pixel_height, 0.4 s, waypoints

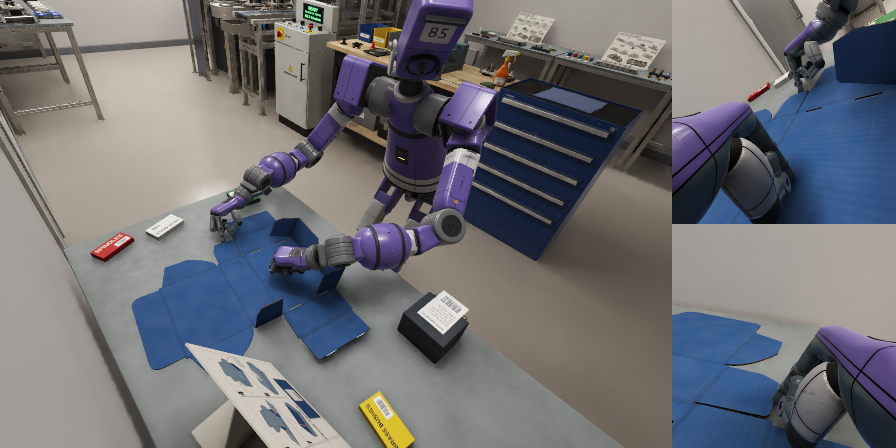R -278 728 774, -1 83 -56, -82 -32 -47, 0, tips 21 44 80, 17 49 125, 6 43 75, -10 40 66. L -84 724 644, -29 95 8, 92 30 -24, 0, tips 21 -44 80, 18 -46 124, 6 -44 74, -10 -40 67. Base. Camera 739, 6 63 77, 100 -10 0

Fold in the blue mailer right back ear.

R225235046499499500500t500500500i500498499m500500501r500500500 L282276001500500498500t501500500i500500500m500500500r500500500 B500500500
